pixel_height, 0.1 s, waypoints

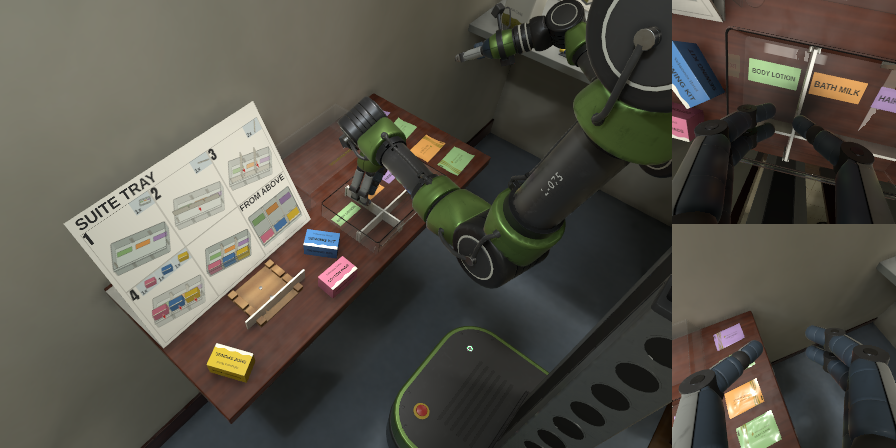R 340 675 1057, -37 65 67, 87 0 49, 44, tips 0 -31 145, 12 30 147, -12 30 147. L 87 821 730, -8 99 -10, 58 13 80, 17, tips 0 17 145, 12 -17 146, -12 -16 146. Base. Camera 895, 2 79 62, 100 -2 0

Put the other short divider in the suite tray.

R471052221500501500499t500500500i500500500m500501500 L340212096501447500501t500501500i500500500m500500500 B500500500
